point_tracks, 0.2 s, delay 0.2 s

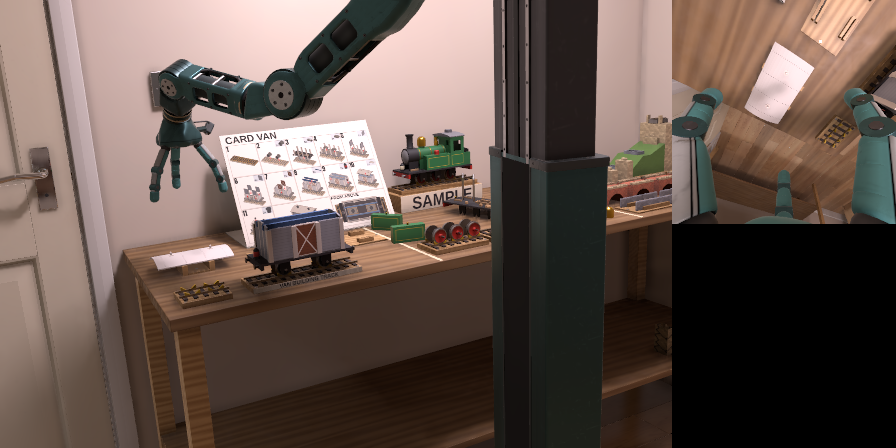R -328 -78 1478, 7 97 23, 43 18 -88, 148, tips 0 -85 152, 72 42 153, -73 42 153. Base. Camera 436, -7 -97 -24
0: (177.3, 131.8, 1.450)
1: (175.4, 182.0, 1.552)
2: (193.4, 192.7, 1.404)
3: (0.000, -0.085, 0.152)
4: (0.072, 0.042, 0.153)
5: (-0.073, 0.042, 0.153)
base: (0.000, 0.000, 0.000)

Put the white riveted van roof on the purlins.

0: (179.8, 152.0, 1.460)
1: (177.8, 200.5, 1.563)
2: (195.9, 213.1, 1.414)
3: (0.000, -0.084, 0.152)
4: (0.073, 0.042, 0.153)
5: (-0.072, 0.042, 0.153)
